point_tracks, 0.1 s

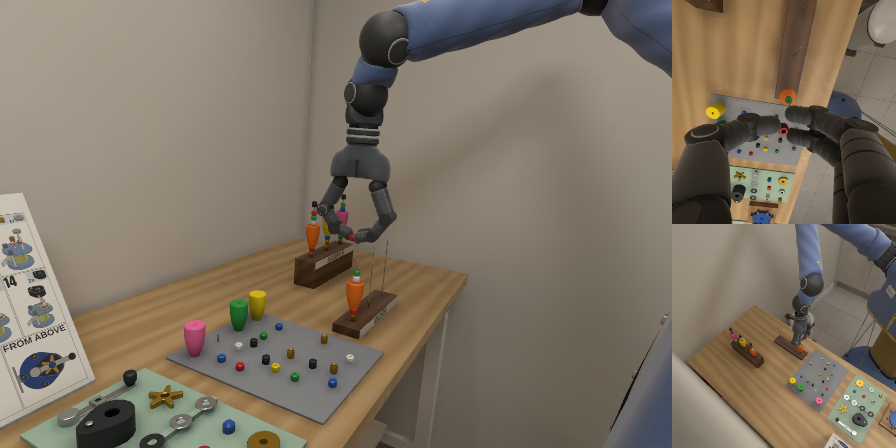R 35 28 822, -7 97 22, 93 14 -34, 5, tips 0 -15 159, 15 10 160, -15 14 160. Base. Camera 393, 7 -97 -22
0: (358.6, 174.7, 0.796)
1: (347.2, 236.7, 0.827)
2: (359.6, 238.7, 0.818)
3: (0.000, -0.015, 0.159)
4: (0.015, 0.010, 0.160)
5: (-0.015, 0.014, 0.160)
base: (0.000, 0.000, 0.000)

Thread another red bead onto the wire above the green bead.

0: (364.9, 175.9, 0.806)
1: (353.8, 237.0, 0.838)
2: (365.4, 239.2, 0.827)
5: (-0.015, 0.013, 0.160)
